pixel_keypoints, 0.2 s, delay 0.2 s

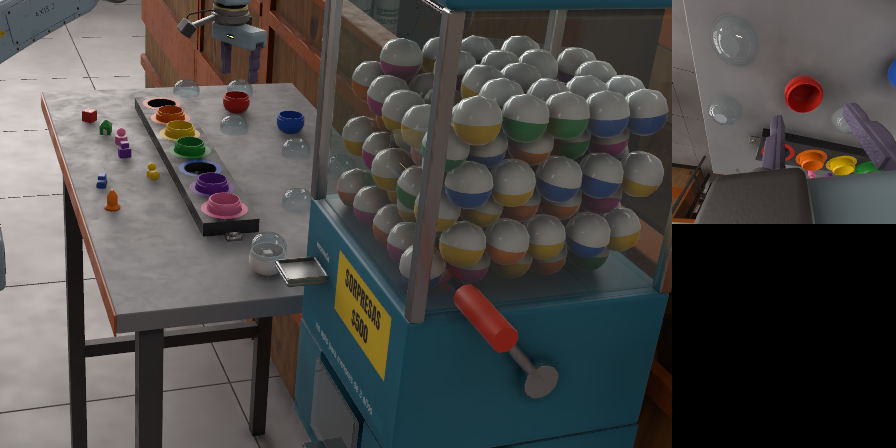R -201 -292 2013, -8 90 43, 76 34 -56, 59. Base. Camera 703, 8 -90 -43

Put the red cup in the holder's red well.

R393185504 B500500500
